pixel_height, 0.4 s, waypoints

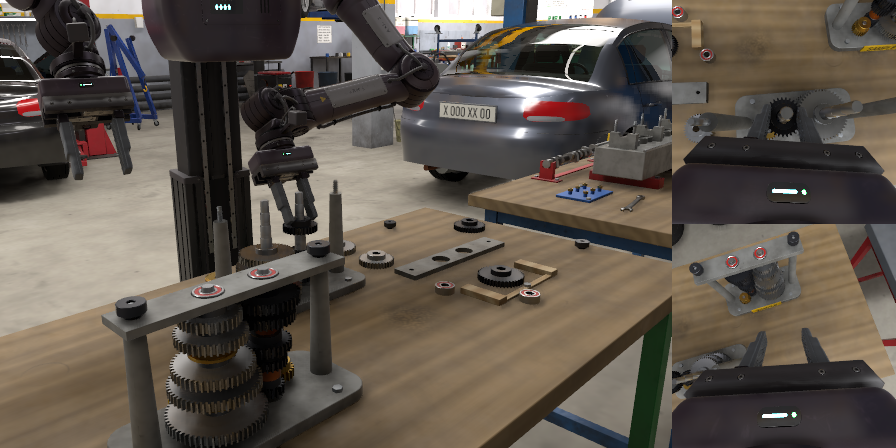R -306 156 794, 30 82 -48, -85 0 -53, 50. L -66 295 1042, 32 82 -47, -83 0 -56, 37. Base. Camera 439, 0 29 96, 100 1 0

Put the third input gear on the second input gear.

R101165282 L299229116500500500463 B500500500
